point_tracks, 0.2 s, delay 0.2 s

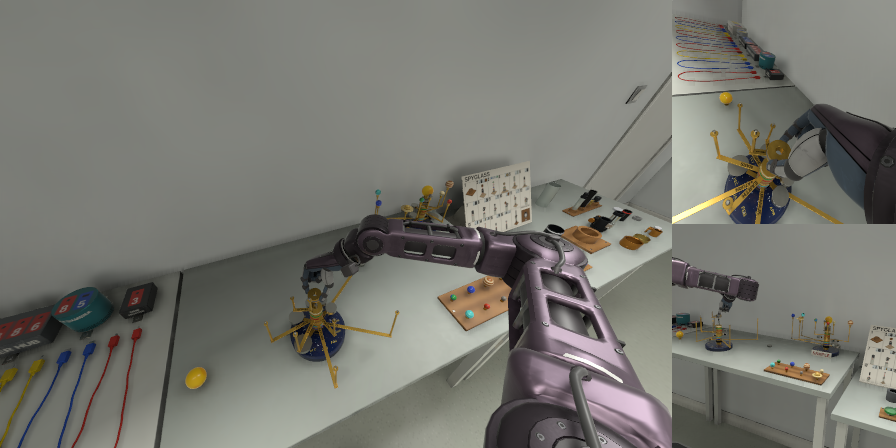R -50 157 520, -18 93 33, -87 -31 38, 16, tips 13 19 105, 12 57 105, 6 38 52, -9 36 47, -18 36 43. Base. Camera 636, 0 -78 -63
0: (321.9, 244.7, 0.480)
1: (319.9, 295.4, 0.513)
2: (306.6, 288.7, 0.527)
3: (0.013, 0.019, 0.105)
4: (0.012, 0.057, 0.105)
5: (0.006, 0.038, 0.052)
6: (-0.009, 0.036, 0.047)
7: (-0.018, 0.036, 0.043)
base: (0.000, 0.000, 0.000)

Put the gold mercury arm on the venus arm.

0: (321.8, 249.8, 0.491)
1: (317.0, 297.8, 0.526)
2: (309.5, 293.9, 0.534)
3: (0.014, 0.041, 0.098)
4: (0.016, 0.035, 0.097)
6: (-0.009, 0.035, 0.047)
